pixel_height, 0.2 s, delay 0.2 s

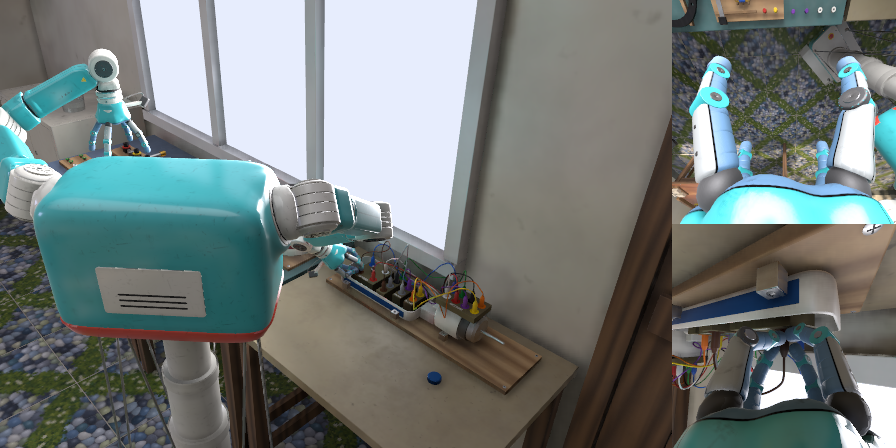R 78 974 1412, 74 64 20, 24 -53 81, 10, tips 0 -6 119, 11 0 121, 0 17 122, -16 0 122. L -557 572 1368, 0 100 1, 100 0 -5, 126, tips 0 73 123, 73 0 123, 0 -73 123, -73 0 123. Base. Camera 1046, 1 50 87, 100 -2 0

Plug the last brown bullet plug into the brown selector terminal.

R356267072500500500515t500487504i512500503m500502501r497500501 L118147474500500500500
